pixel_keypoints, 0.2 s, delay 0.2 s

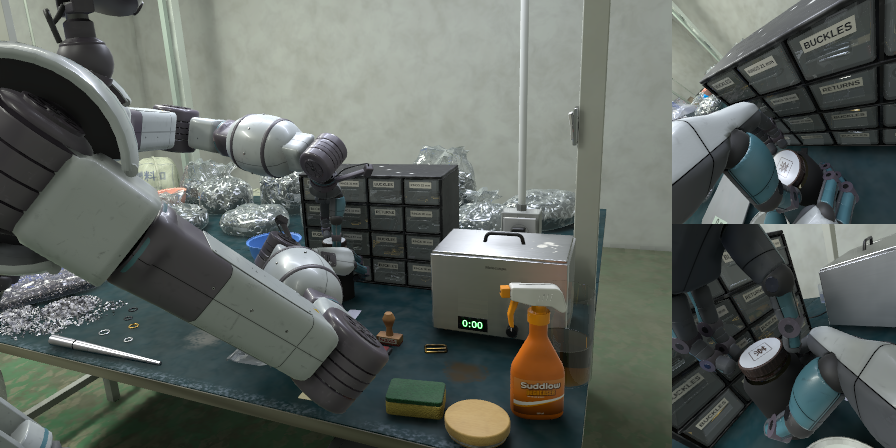R 5 123 1413, 7 37 92, 100 -7 -5, 76, tips 22 6 153, 30 103 155, 6 103 155. L -4 35 1393, 7 96 26, 11 25 -96, 66, tips 22 -15 153, 30 -101 155, 6 -101 154. Camera 1293, -7 -96 -27

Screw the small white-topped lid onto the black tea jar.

R498548500485572499517568500t502530498i499480498m500489499 L494450500499524509497514491t500490500i500510500m500508500
